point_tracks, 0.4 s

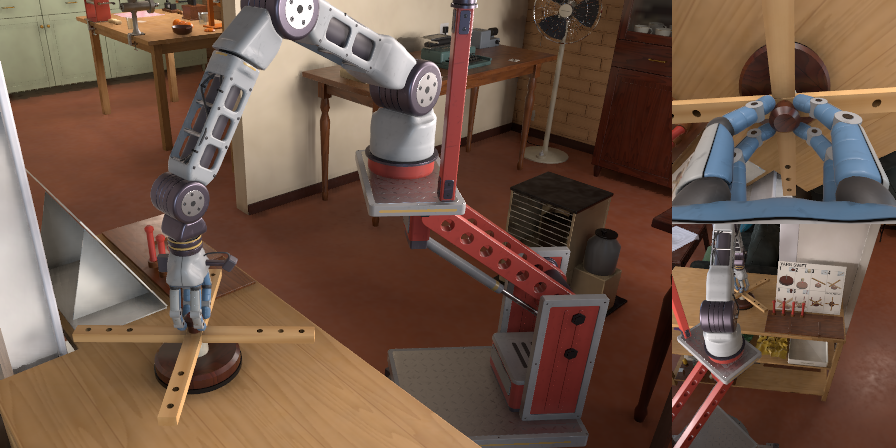R -270 178 1189, -1 89 45, -3 45 -89, 19, tips 18 -17 147, 18 18 147, -18 18 147, -18 -18 147. Base. Camera 1548, 1 -89 -45
0: (186.6, 261.8, 1.135)
1: (195.2, 310.5, 1.207)
2: (190.4, 322.5, 1.172)
3: (0.018, -0.017, 0.147)
4: (0.018, 0.018, 0.147)
5: (-0.018, 0.018, 0.147)
6: (-0.018, -0.018, 0.147)
base: (0.000, 0.000, 0.000)

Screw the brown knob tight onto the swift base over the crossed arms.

0: (186.7, 261.8, 1.135)
1: (194.5, 313.3, 1.199)
2: (191.3, 319.6, 1.180)
3: (0.018, -0.011, 0.145)
4: (0.018, 0.010, 0.145)
5: (-0.018, 0.009, 0.145)
6: (-0.018, -0.010, 0.145)
